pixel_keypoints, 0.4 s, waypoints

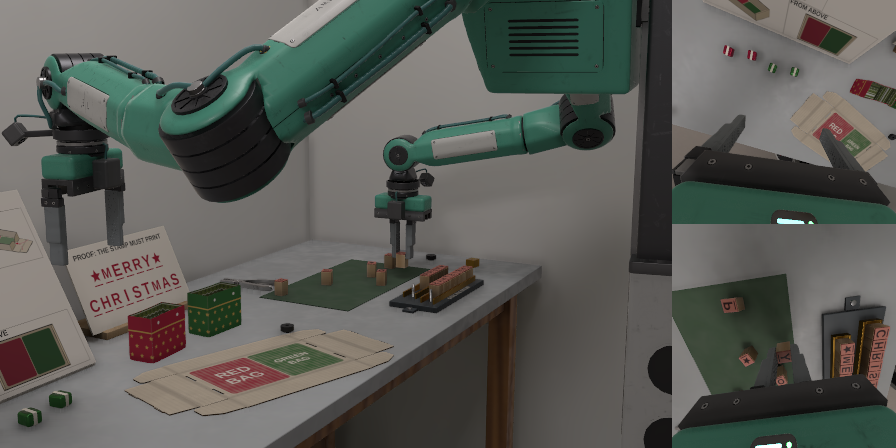R 140 59 1945, 1 98 19, 89 8 -46, 20. L -318 28 1196, 1 98 19, 35 -18 92, 110. Base. Camera 486, -1 -98 -19

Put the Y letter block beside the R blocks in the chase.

R568442489563527485572528493 L248392500282516500222547500 B500500500
